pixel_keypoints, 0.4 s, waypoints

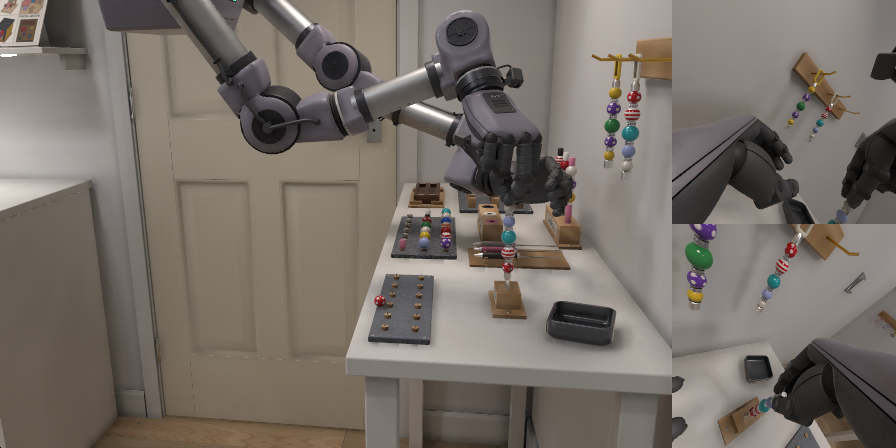R 234 -40 838, 2 97 26, 36 23 -90, 3, tips 15 38 124, 21 55 125, 5 56 125, -11 40 58, -27 38 54. L 301 -48 935, -16 44 -89, -92 25 29, 21, tips 15 -29 125, 22 -65 126, 5 -65 125, -12 -65 122, -32 -65 109. Base. Camera 338, -2 -97 -25

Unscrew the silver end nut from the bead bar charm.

R678317498666453489680454507t500511497i499494498m500494498r500501499l500502497 L691408500688454499712446500t500499500i500500500m500500500r500500500l500500500 B500500500
